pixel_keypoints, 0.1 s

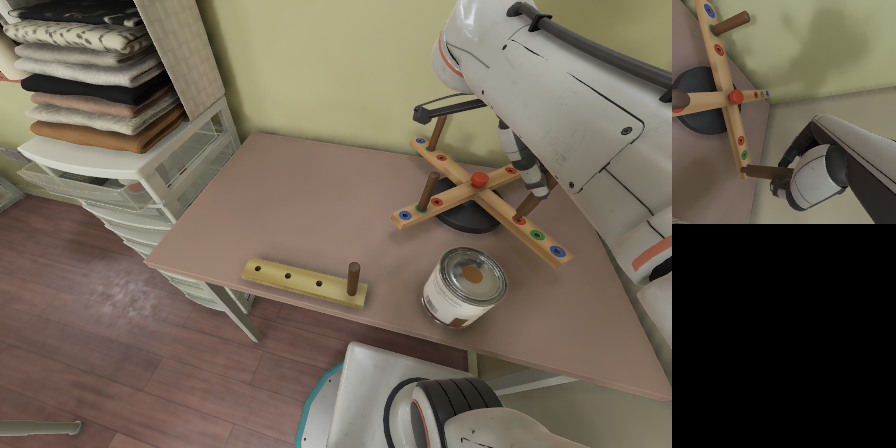R 364 -72 440, 48 81 33, 70 -58 42, 6, tips 23 48 177, 22 87 178, 9 64 89, -15 61 79, -31 59 72. Camera 558, 0 -63 -78

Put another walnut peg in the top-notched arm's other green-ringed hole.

R709355567720450562724442553t502514496i502487496m500500500r500500499l501500500
